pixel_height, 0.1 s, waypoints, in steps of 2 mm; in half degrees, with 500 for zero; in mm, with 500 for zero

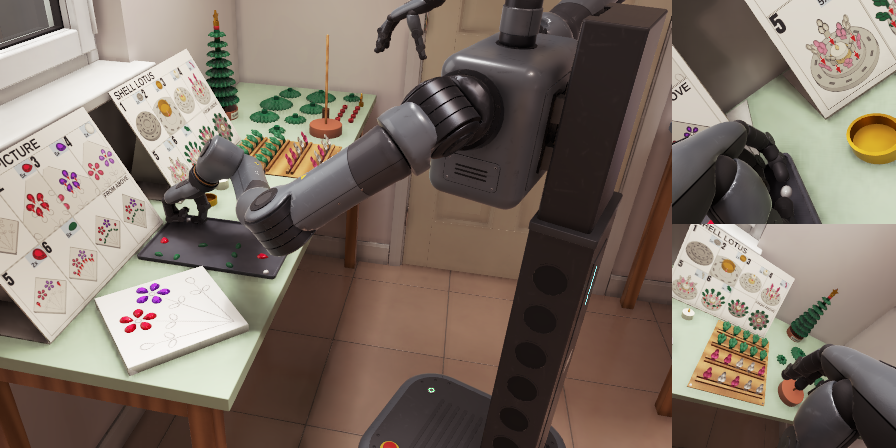R 171 359 1470, 0 100 -1, -83 0 55, 96, tips 17 -13 122, 29 106 123, 6 107 125, -18 107 121. L -321 693 1177, 2 100 8, 98 0 -20, 6, tips 17 -31 107, 25 -62 109, 6 -44 75, -13 -40 67. Camera 1455, 1 50 86, 100 -3 0

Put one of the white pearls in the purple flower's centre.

R400050548501500500500t500500500 L188223379500501500494t500496501i500505500m500500500r500500500
